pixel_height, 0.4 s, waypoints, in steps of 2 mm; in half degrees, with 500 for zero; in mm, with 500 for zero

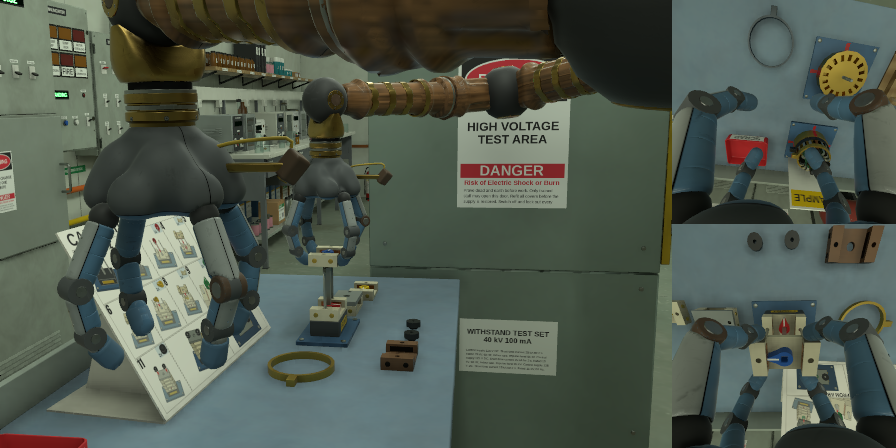R -20 276 1300, 0 100 0, -83 0 -55, 75, tips 0 -47 179, 48 -1 178, -1 47 178, -49 0 178. L -145 195 598, 0 100 0, 68 0 -73, 99, tips 0 59 179, 60 0 179, 0 -59 179, -59 0 179. Camera 1274, 0 17 99, 100 2 0

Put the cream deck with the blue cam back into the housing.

R326261490500500500485t499510497i489504496m506490498r514491496 L174330539500500500501t500500500i500500500m500500500r500500500
